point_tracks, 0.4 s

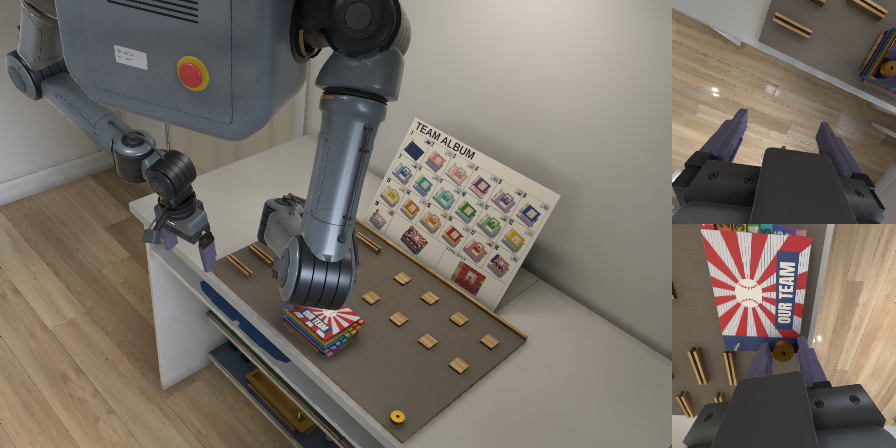R -87 152 1416, -9 80 60, -54 47 -70, 36. L -292 58 1358, 1 70 71, 83 40 -40, 94. Base. Camera 1053, 8 -79 -60
0: (296.1, 251.6, 1.344)
1: (300.9, 288.8, 1.436)
2: (285.0, 303.4, 1.396)
10: (178.8, 209.1, 1.273)
11: (210.6, 264.1, 1.336)
12: (168.4, 240.5, 1.381)
base: (0.000, 0.000, 0.000)

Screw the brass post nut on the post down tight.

0: (295.9, 251.2, 1.346)
1: (293.4, 286.4, 1.440)
2: (292.9, 305.0, 1.395)
10: (178.8, 209.1, 1.273)
11: (210.7, 264.1, 1.336)
12: (168.5, 240.5, 1.381)
